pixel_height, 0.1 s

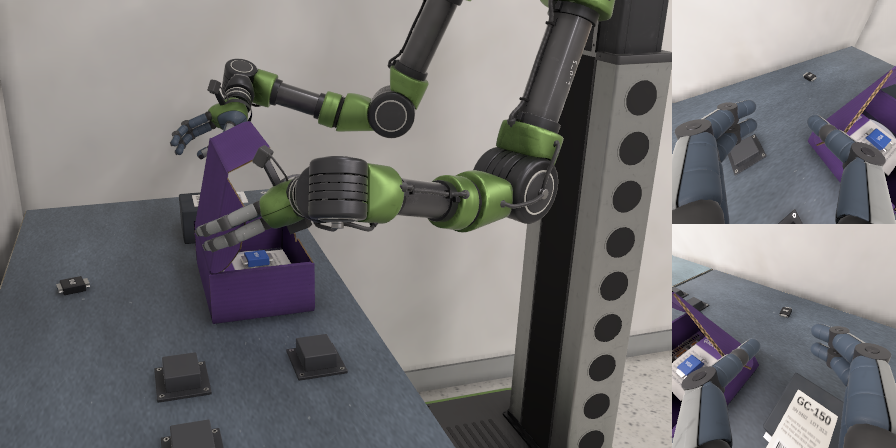R -291 386 1433, -59 44 -68, -77 -5 63, 56, tips 0 -35 145, 12 38 147, -12 38 147. L -165 386 990, -85 44 28, 33 4 94, 56, tips 0 35 145, 12 -38 146, -12 -38 146. Base. Camera 594, 0 36 93, 100 0 0

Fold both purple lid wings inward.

R206152202500500500505t500495501i500500500m500500500 L238225203500500500506t500507500i500501500m500500500 B500500500
